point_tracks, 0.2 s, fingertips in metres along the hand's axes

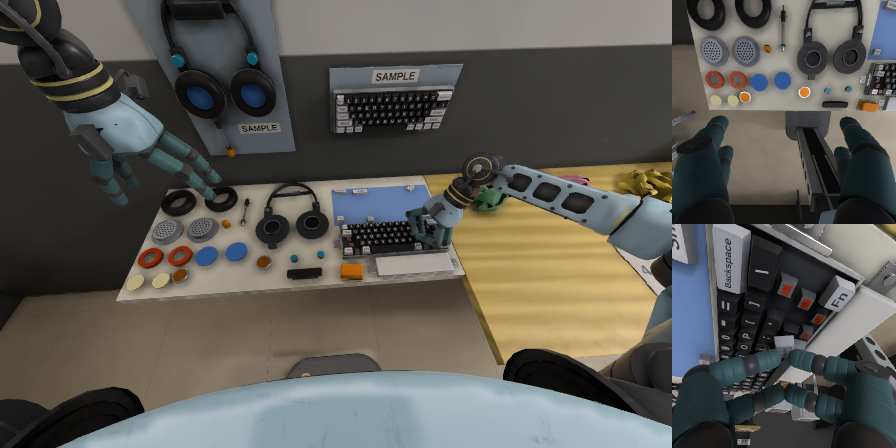R 215 37 596, -41 68 61, 45 73 -51, 5, tips 19 -10 110, 19 11 110, -19 7 108, -19 -6 108. L -265 -59 353, 0 57 82, 100 -7 4, 112, tips 19 66 131, 19 -66 131, -19 -66 131, -19 66 131. Camera 558, 0 -57 -82
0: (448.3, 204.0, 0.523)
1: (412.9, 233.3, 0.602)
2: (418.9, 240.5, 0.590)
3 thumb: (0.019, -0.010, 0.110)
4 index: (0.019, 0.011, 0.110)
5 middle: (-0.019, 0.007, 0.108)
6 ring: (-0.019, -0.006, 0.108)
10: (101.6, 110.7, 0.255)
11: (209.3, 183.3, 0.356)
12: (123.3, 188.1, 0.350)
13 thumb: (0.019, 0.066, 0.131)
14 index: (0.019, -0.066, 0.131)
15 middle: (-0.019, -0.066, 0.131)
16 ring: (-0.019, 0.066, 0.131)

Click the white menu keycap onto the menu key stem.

0: (457.2, 214.6, 0.508)
1: (417.5, 237.1, 0.597)
2: (419.8, 243.6, 0.586)
3 thumb: (0.019, -0.007, 0.108)
4 index: (0.019, 0.006, 0.107)
5 middle: (-0.019, 0.005, 0.107)
6 ring: (-0.019, -0.005, 0.107)
10: (101.6, 110.8, 0.255)
11: (209.3, 183.3, 0.356)
12: (123.2, 188.1, 0.350)
